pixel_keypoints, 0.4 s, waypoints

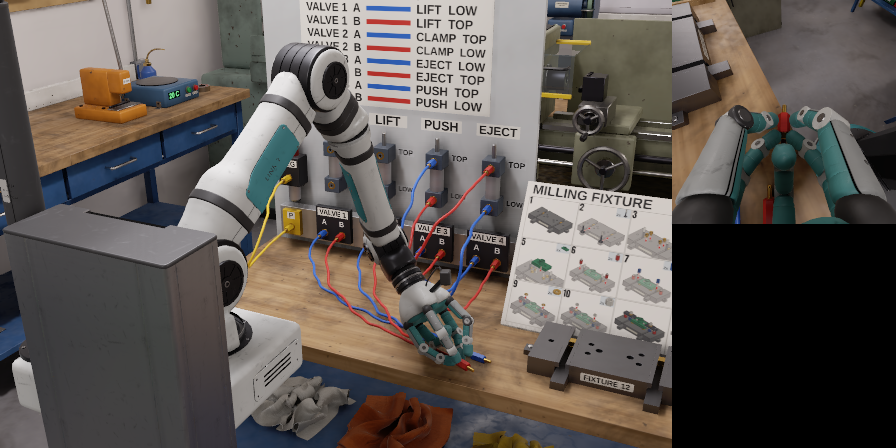R 216 241 1403, 48 81 -34, -76 58 30, 21, tips 0 -24 147, 23 -7 147, 6 8 144, 12 -17 93, -9 -5 145. Base. Camera 799, -3 -93 -38

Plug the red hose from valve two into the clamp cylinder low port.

R541505484587574510576588505t500500500i500500500m492493493r500500501l510508493 B500500500
